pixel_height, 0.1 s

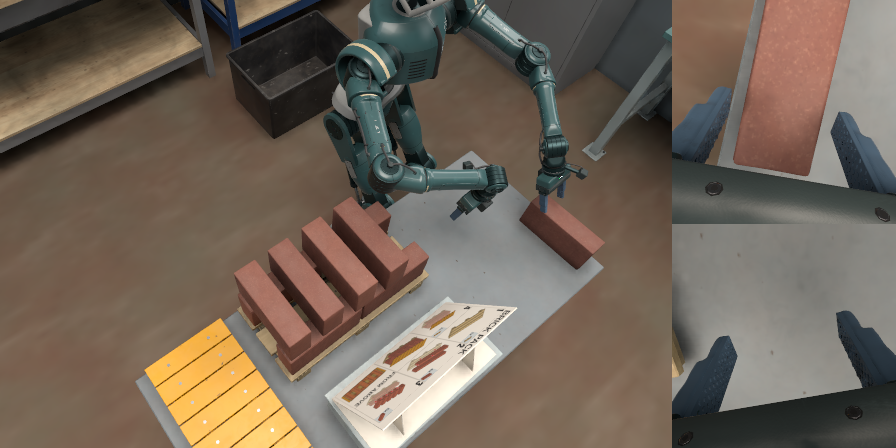R 443 1351 852, -14 98 16, 76 0 65, 78. L 746 1391 912, 26 91 -32, -76 -1 -65, 78. Base. Camera 1536, 3 86 50, 100 -4 0

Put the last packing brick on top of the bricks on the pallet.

R463207186 L549205119500500500500 B500500500
